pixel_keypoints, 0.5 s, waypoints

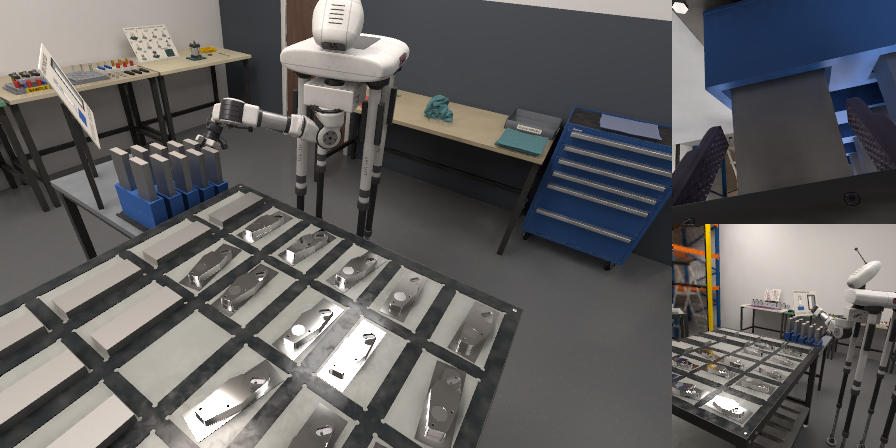R -621 -271 1655, -44 89 -8, 83 37 -42, 96. Base. Camera 820, 6 -81 -58

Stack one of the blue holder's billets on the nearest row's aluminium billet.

R373373500355405495367412505
